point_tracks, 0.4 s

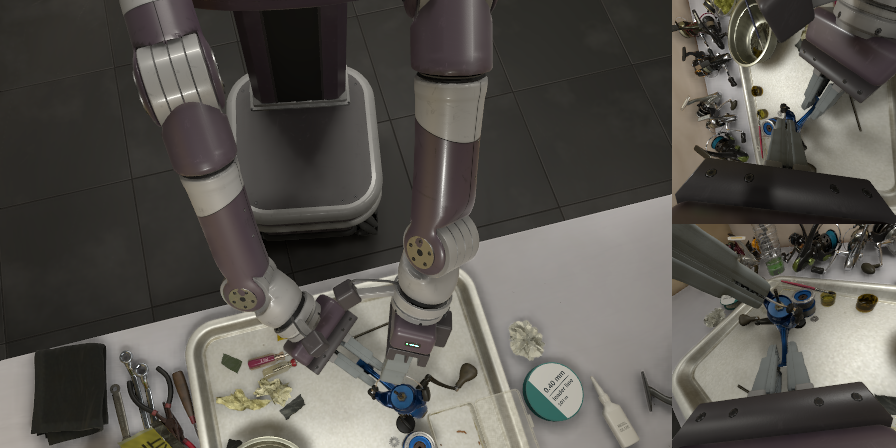R 48 210 890, 73 60 32, -58 80 -18, 14. L 75 192 808, -18 77 61, 13 -59 79, 1. Camera 951, 0 -34 -94
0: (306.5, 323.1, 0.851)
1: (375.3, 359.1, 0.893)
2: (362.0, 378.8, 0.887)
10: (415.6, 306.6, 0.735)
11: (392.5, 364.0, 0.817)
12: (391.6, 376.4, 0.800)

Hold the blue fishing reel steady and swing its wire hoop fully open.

0: (306.0, 321.5, 0.855)
1: (371.8, 361.2, 0.896)
2: (364.1, 372.9, 0.892)
10: (417.5, 328.7, 0.724)
11: (394.9, 386.4, 0.804)
12: (394.1, 398.9, 0.788)
